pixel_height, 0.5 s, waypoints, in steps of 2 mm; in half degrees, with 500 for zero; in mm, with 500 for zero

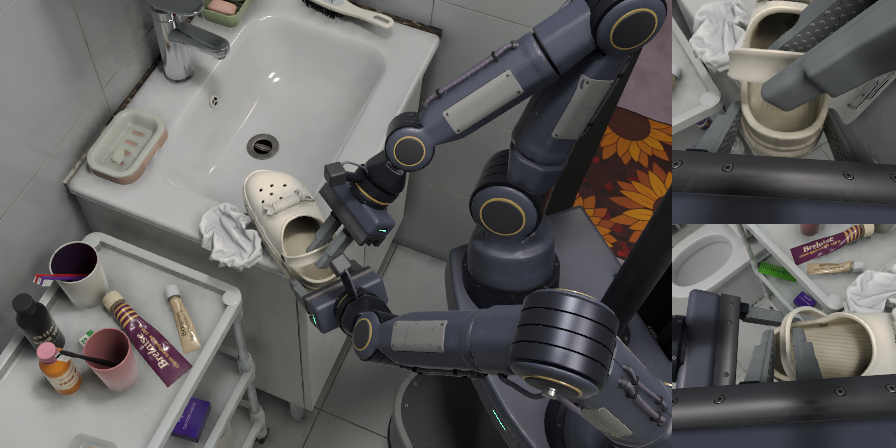R -17 1045 617, -56 74 -37, -52 3 85, 17. L -17 1111 620, -40 54 74, 88 0 47, 77. Camera 1957, 1 84 54, 100 -1 0

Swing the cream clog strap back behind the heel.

R322265448500500500483 L320273423500500499491
